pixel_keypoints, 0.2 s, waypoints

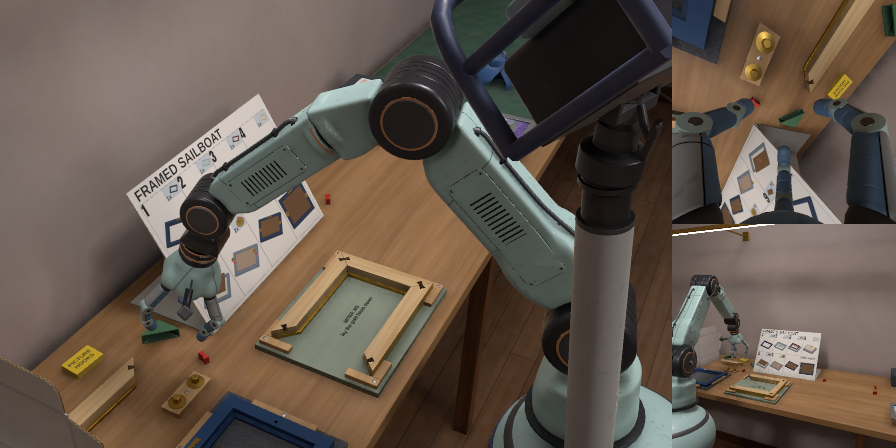R -255 153 1306, -31 71 63, -82 -53 20, 76, tips 0 -46 146, 39 23 146, -40 23 147. Base. Camera 1021, 0 -81 -59

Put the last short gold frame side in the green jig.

R358565500i500500500m500500500 B503531500
